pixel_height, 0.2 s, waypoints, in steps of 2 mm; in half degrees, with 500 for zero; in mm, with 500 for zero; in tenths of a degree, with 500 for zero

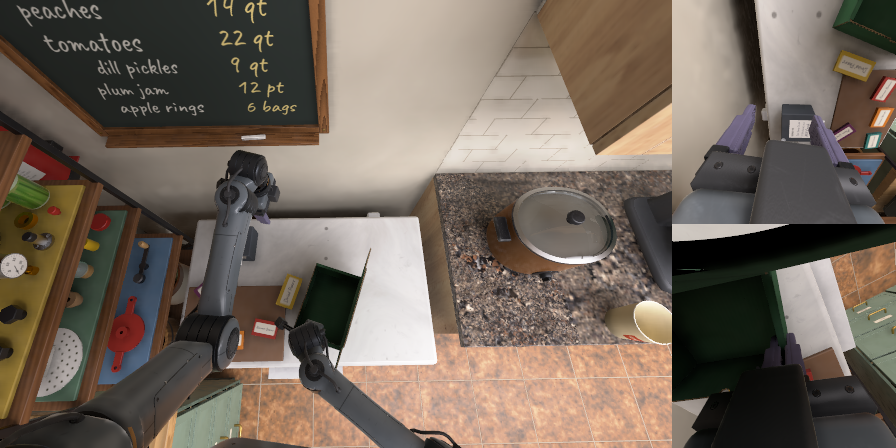R -71 934 -14, 0 100 0, -31 0 -95, 9. L -196 756 347, 0 100 0, -19 0 -98, 78. Base. Camera 1864, 0 93 36, 100 0 0

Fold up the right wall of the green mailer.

R312338465500500500491 B500500500
